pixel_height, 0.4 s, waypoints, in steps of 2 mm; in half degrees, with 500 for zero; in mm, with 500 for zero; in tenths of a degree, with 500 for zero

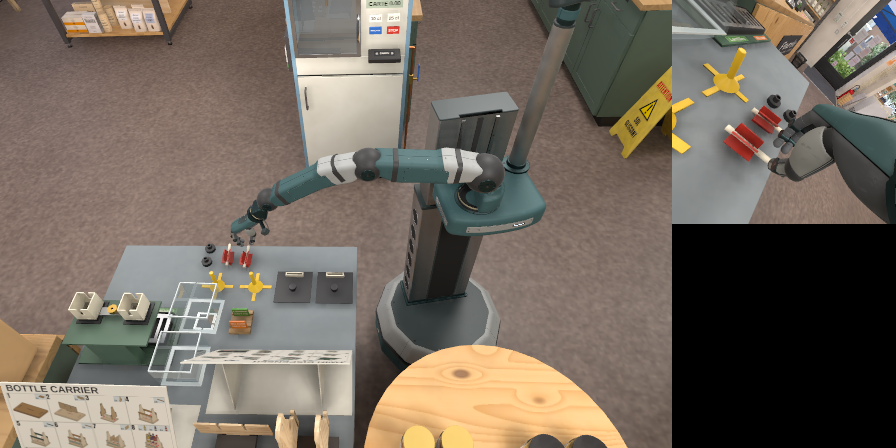R -385 1248 982, 0 100 0, -100 0 5, 17, tips 15 31 124, 24 63 126, 7 63 125. Base. Camera 2067, -4 76 64, 100 5 0

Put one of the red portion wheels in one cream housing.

R247247392499501500501t500500500i500500500m500501500
